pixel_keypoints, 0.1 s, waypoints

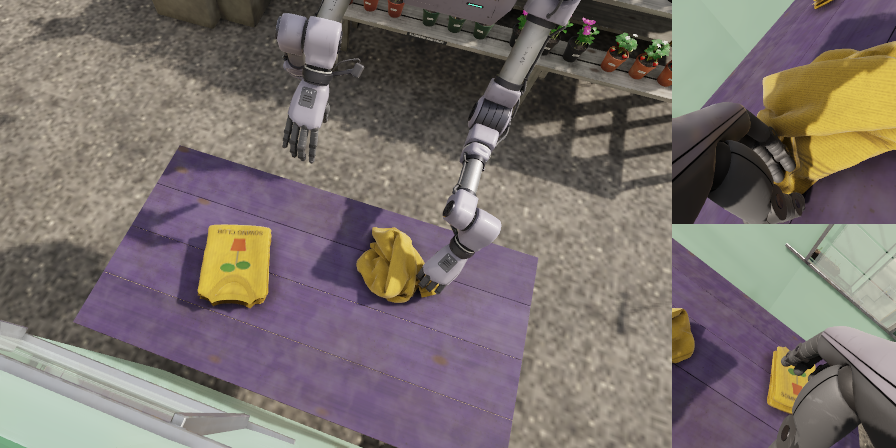R -47 -204 999, -1 41 91, -33 86 -39, 96, tips 15 -12 123, 26 105 124, 5 106 125, -16 106 122, -40 102 103. L 257 140 1167, -2 41 91, 76 -59 28, 21, tips 16 -28 125, 22 -65 126, 5 -62 126, -12 -64 122, -32 -67 110. Base. Camera 1138, 1 -41 -91

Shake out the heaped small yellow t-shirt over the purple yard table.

R477319500 L601552500594569499587579502t499493500i499507500m500508500r500507500l501508500 B500500500
